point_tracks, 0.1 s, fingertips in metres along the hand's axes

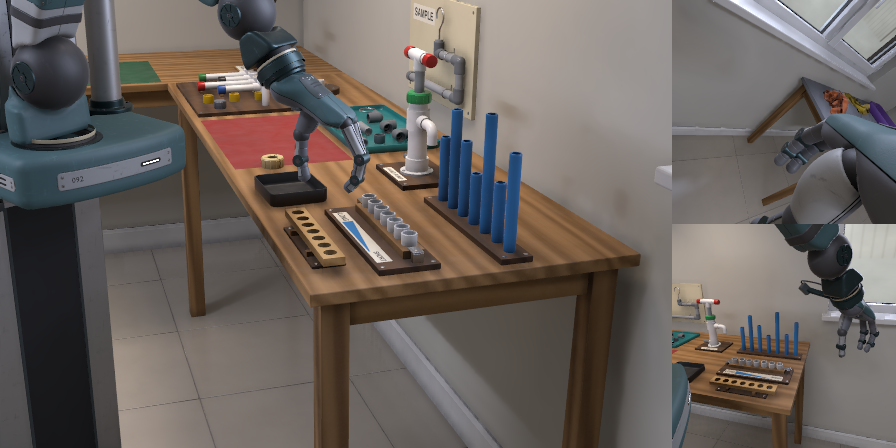R -10 -64 1243, 0 94 34, 85 18 -49, 58, tips 15 10 124, 24 80 125, 6 84 125. Base. Camera 1408, 0 -94 -34
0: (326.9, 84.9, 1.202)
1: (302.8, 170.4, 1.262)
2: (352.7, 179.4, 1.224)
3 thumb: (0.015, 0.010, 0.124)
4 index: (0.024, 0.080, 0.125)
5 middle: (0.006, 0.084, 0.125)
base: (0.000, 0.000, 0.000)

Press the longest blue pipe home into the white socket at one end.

0: (346.3, 69.6, 1.247)
1: (326.5, 154.3, 1.300)
2: (366.1, 159.4, 1.276)
3 thumb: (0.015, 0.021, 0.124)
4 index: (0.024, 0.075, 0.125)
5 middle: (0.006, 0.072, 0.125)
